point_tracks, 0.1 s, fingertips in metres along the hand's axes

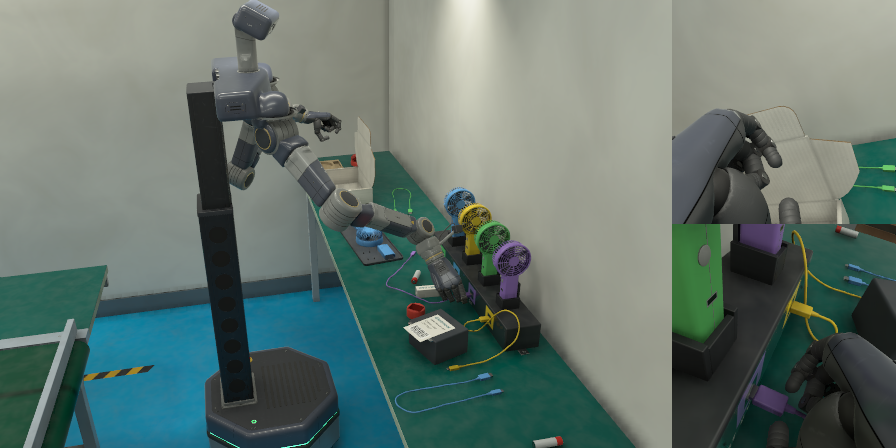R 373 222 1885, 44 78 45, 18 41 -89, 16, tips 17 25 107, 17 68 108, 6 44 74, -10 41 64, -22 39 58. L -10 -334 2442, 50 81 31, -76 58 -29, 17, tips 17 -25 106, 17 -70 108, 6 -44 74, -10 -40 66, -22 -39 59. Base. Camera 1051, -4 -90 -43
0: (446.3, 267.5, 1.831)
1: (458.6, 294.6, 1.900)
2: (462.9, 300.8, 1.869)
3 thumb: (0.017, 0.025, 0.107)
4 index: (0.017, 0.068, 0.108)
5 middle: (0.006, 0.044, 0.074)
6 ring: (-0.010, 0.041, 0.064)
7 little: (-0.022, 0.039, 0.058)
10: (316.6, 109.2, 2.405)
11: (328.6, 138.9, 2.437)
12: (336.0, 133.7, 2.448)
13 thumb: (0.017, -0.025, 0.106)
14 index: (0.017, -0.070, 0.108)
15 middle: (0.006, -0.044, 0.074)
16 ring: (-0.010, -0.040, 0.066)
17 little: (-0.022, -0.039, 0.059)
base: (0.000, 0.000, 0.000)

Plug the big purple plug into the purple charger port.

0: (446.4, 268.0, 1.830)
1: (458.3, 294.9, 1.901)
2: (462.7, 301.3, 1.870)
4 index: (0.017, 0.069, 0.108)
6 ring: (-0.010, 0.041, 0.065)
7 little: (-0.021, 0.039, 0.058)
13 thumb: (0.016, -0.024, 0.106)
16 ring: (-0.010, -0.040, 0.065)
17 little: (-0.021, -0.039, 0.059)
base: (0.000, 0.000, 0.001)
